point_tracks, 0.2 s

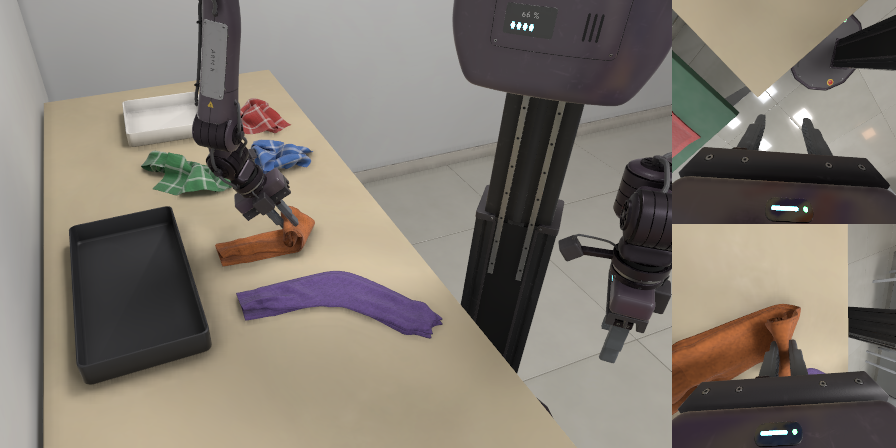R -102 -3 1257, 53 61 58, 83 -51 -22, 13. L 390 162 825, 1 80 60, 39 -55 74, 52. Base. Camera 803, 0 -80 -60
0: (254.1, 185.7, 1.187)
1: (281.9, 225.6, 1.260)
2: (294.2, 217.8, 1.253)
10: (634.5, 273.6, 0.753)
11: (610.0, 319.7, 0.851)
12: (607.9, 355.1, 0.798)
base: (0.000, 0.000, 0.000)

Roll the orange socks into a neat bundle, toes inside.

0: (244.7, 192.5, 1.187)
1: (278.3, 227.7, 1.261)
2: (288.6, 219.0, 1.254)
10: (634.6, 273.5, 0.753)
11: (610.1, 319.7, 0.852)
12: (608.0, 355.0, 0.798)
